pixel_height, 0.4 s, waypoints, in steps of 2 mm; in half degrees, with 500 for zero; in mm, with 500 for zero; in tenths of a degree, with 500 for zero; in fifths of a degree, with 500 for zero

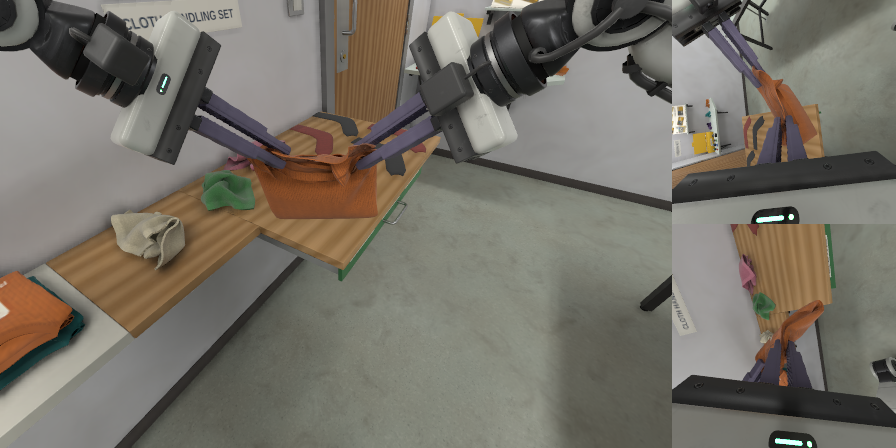R 39 183 362, -62 68 40, 36 69 -63, 11. L -80 181 360, 61 68 41, -35 70 -63, 9. Base. Head 0 40. Camera 1249, 0 65 76, 100 0 0

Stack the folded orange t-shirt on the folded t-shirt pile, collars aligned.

R364153534500500500495 L275153534500500500496 B540505639 E500500
